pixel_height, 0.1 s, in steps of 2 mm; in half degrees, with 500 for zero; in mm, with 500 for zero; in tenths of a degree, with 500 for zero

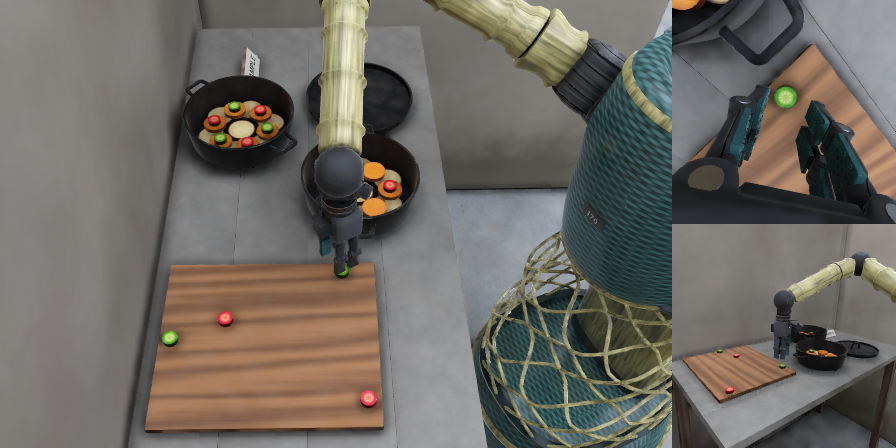R 6 1108 829, 0 100 0, 52 0 -85, 41. Base. Camera 1993, 0 78 63, 100 0 0

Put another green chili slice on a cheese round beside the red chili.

R338256436500500500500 B500500500
